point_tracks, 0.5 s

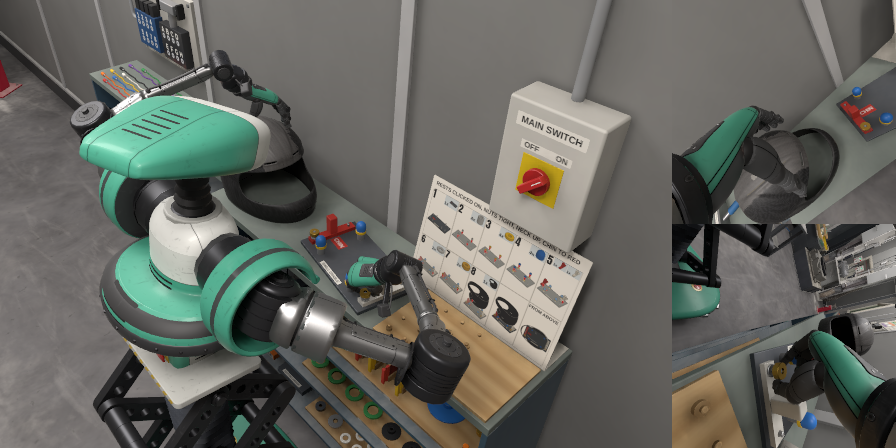R 74 168 1467, 16 45 88, -94 -20 27, 14, tips 14 27 124, 15 67 126, 7 45 64, -10 43 58, -22 41 52. L -182 -256 1585, -1 78 62, -86 32 -41, 96, tips 15 12 123, 21 -106 124, 4 -106 125, -13 -107 122, -28 -104 102. Base. Camera 1095, 0 -78 -62
0: (359.0, 272.8, 1.361)
1: (371.4, 292.3, 1.463)
2: (358.4, 289.1, 1.472)
3: (0.014, 0.027, 0.124)
4: (0.015, 0.067, 0.126)
5: (0.007, 0.045, 0.064)
6: (-0.010, 0.043, 0.058)
7: (-0.022, 0.041, 0.052)
10: (264.1, 86.1, 1.510)
11: (247.3, 133.0, 1.561)
12: (286.3, 122.3, 1.608)
13: (0.015, 0.012, 0.123)
14: (0.021, -0.106, 0.124)
15: (0.004, -0.106, 0.125)
16: (-0.013, -0.107, 0.122)
17: (-0.028, -0.104, 0.102)
base: (0.000, 0.000, 0.000)

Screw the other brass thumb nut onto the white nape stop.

0: (359.5, 269.5, 1.370)
1: (371.7, 289.1, 1.471)
2: (358.8, 286.0, 1.481)
4: (0.016, 0.066, 0.125)
7: (-0.021, 0.041, 0.051)
